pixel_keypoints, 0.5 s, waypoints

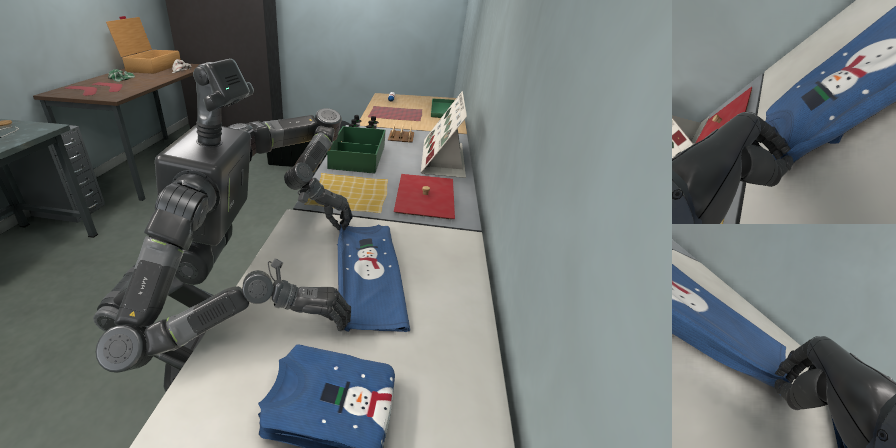R 9 234 992, 50 73 46, 86 -42 -28, 0, tips 16 45 122, 21 59 126, 4 57 125, -12 51 122, -27 53 109. L 13 9 1351, 15 84 52, -99 12 9, 0, tips 16 -44 122, 19 -59 125, 4 -57 125, -12 -53 122, -28 -54 109. Base. Camera 747, 1 -85 -53

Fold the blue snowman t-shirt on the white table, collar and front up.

R475593501497643501504639501t502525487i499481491m501490495r500500500l500500500 L496457500499504500505503500t503476487i501519492m501508497r500500500l500500500
